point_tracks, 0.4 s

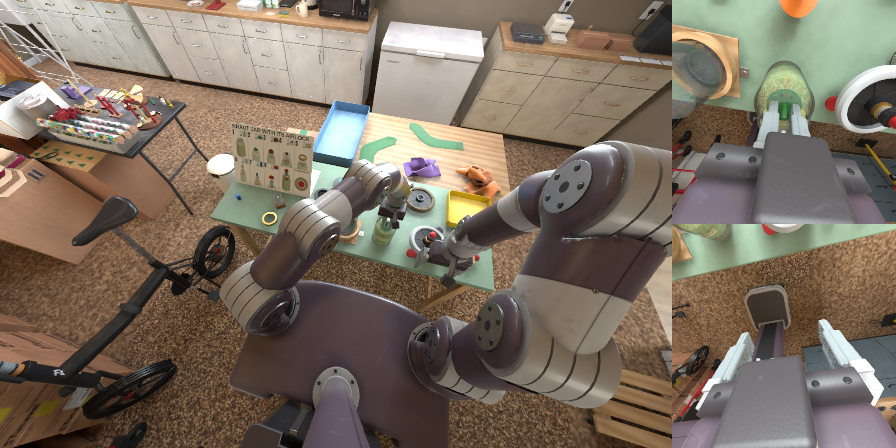R 294 129 666, 0 50 87, 96 24 -13, 94. L 209 -6 914, 1 50 87, 96 23 -14, 18. Base. Camera 937, 0 -50 -87
0: (452.3, 250.8, 0.562)
1: (414.6, 261.5, 0.674)
2: (453.7, 271.6, 0.659)
10: (392.6, 204.8, 0.810)
11: (390.9, 222.6, 0.912)
12: (381.6, 220.5, 0.917)
base: (0.000, 0.000, 0.000)

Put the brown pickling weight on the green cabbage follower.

0: (452.3, 250.8, 0.562)
1: (414.5, 261.5, 0.674)
2: (453.7, 271.5, 0.659)
10: (394.6, 199.7, 0.782)
11: (392.6, 218.6, 0.884)
12: (383.1, 216.4, 0.889)
